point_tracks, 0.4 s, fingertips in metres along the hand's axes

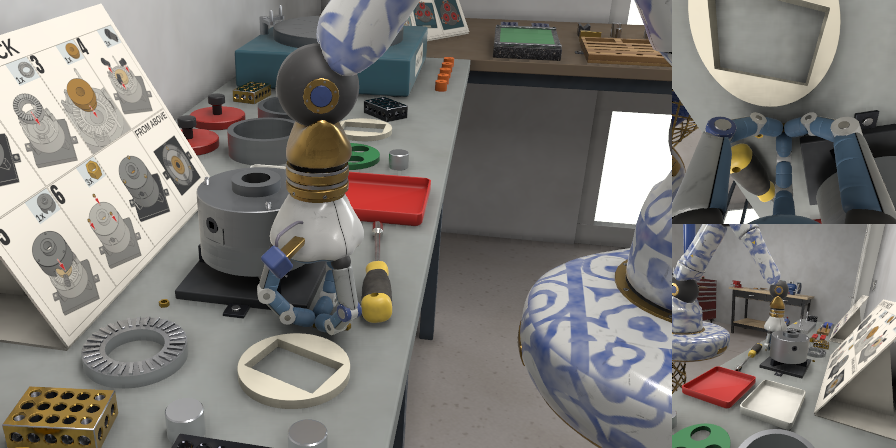R -20 104 777, -1 91 42, -61 -34 71, 4, tips 0 -10 133, 9 5 133, -9 5 133. Base. Camera 426, 0 -91 -42
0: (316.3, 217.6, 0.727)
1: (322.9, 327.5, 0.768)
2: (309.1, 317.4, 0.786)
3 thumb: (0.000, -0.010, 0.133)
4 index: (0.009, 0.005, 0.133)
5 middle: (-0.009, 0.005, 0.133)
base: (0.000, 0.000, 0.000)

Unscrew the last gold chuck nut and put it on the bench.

0: (316.2, 217.9, 0.727)
1: (323.9, 328.5, 0.767)
2: (308.1, 317.0, 0.787)
3 thumb: (0.000, -0.013, 0.133)
4 index: (0.010, 0.005, 0.133)
5 middle: (-0.010, 0.006, 0.133)
